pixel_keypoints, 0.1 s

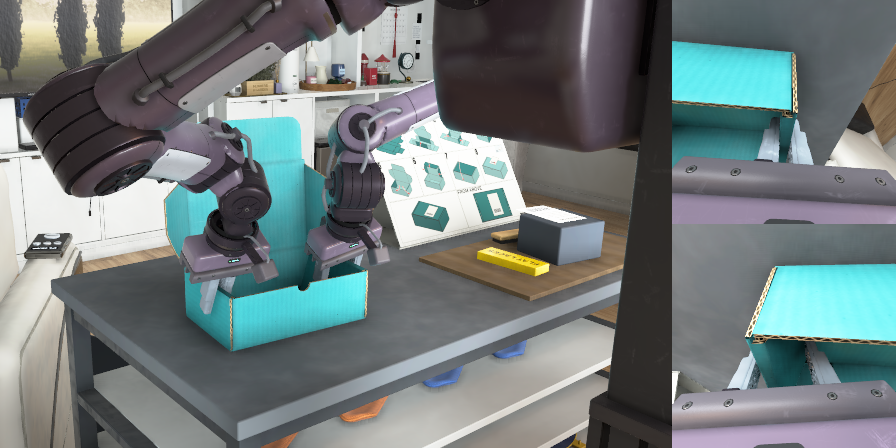R -3 93 1239, -16 72 68, -81 29 -50, 48. L -177 113 1101, -28 75 60, -83 13 -55, 9. Base. Camera 462, 2 -96 -27

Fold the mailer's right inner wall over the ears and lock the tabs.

R510506501505581493491590509 L392525500369618501384613499 B500500500
